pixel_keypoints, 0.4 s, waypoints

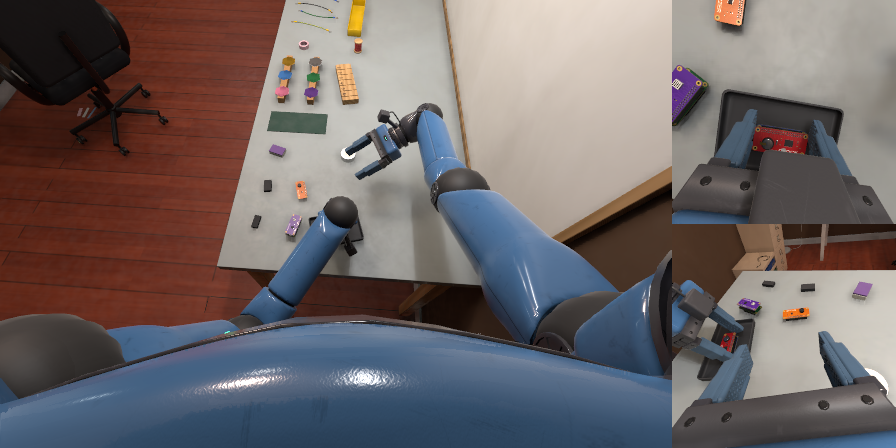R 56 -176 846, -83 45 33, -30 -86 42, 80. L -2 -8 865, -6 7 100, 98 -18 7, 64. Camera 1585, 0 -43 -90

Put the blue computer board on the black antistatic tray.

R555374500524428500513388500 L501490501514491502482499501
